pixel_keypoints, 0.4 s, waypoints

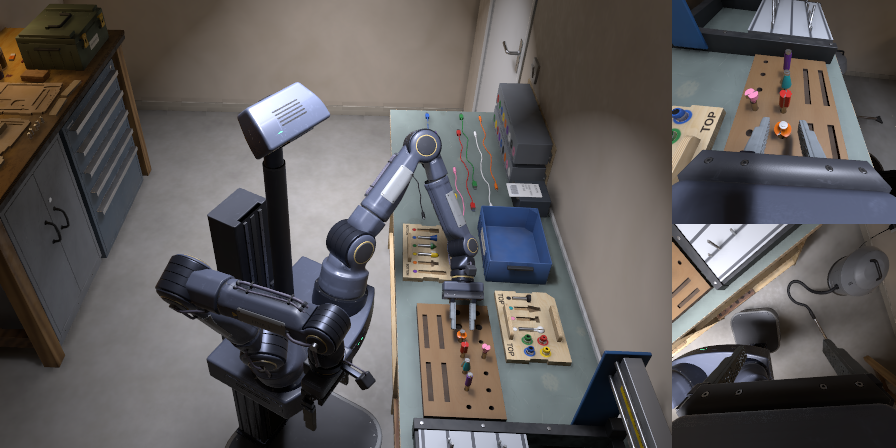R -16 351 1219, 0 75 66, -52 56 -64, 110. L 354 284 1717, -5 97 -22, -100 -4 3, 40. Base. Camera 1426, 0 -75 -66

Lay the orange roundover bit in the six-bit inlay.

R490708500508726500473799500 L624596510 B500500500
